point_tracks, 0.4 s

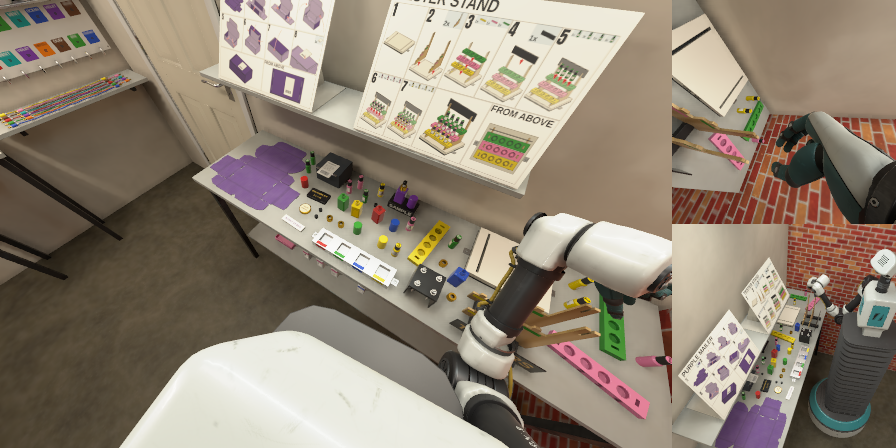R 502 142 398, 45 82 36, 72 -57 40, 22, tips 15 28 125, 24 65 125, 6 65 125, -10 40 66, -21 39 60. Base. Head 26 55. Camera 711, 0 -57 -82
0: (618.4, 250.4, 0.354)
1: (615.2, 311.5, 0.389)
2: (620.3, 294.6, 0.406)
3: (0.015, 0.028, 0.125)
4: (0.024, 0.065, 0.125)
5: (0.006, 0.065, 0.125)
6: (-0.010, 0.040, 0.066)
7: (-0.021, 0.039, 0.060)
base: (0.000, 0.000, 0.000)
head: (0.453, 0.961)

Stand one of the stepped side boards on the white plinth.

0: (619.9, 251.7, 0.353)
1: (616.3, 312.8, 0.388)
2: (621.4, 295.9, 0.404)
4: (0.024, 0.066, 0.125)
5: (0.006, 0.064, 0.125)
base: (-0.012, 0.028, 0.166)
